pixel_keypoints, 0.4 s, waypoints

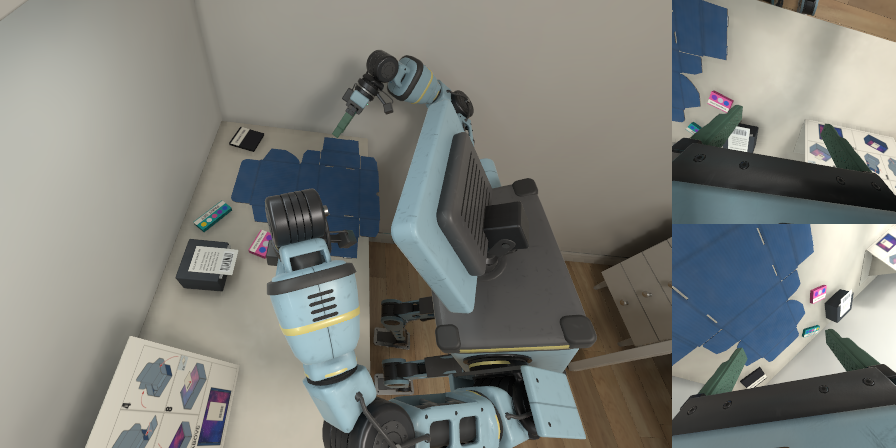R 11 -284 935, -56 73 40, -13 39 -91, 110. L -79 103 596, -11 54 83, -5 84 -55, 110. Base. Camera 863, 11 -54 -83

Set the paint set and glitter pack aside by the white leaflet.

R505353433477397424490425434 L458534499 B500500500
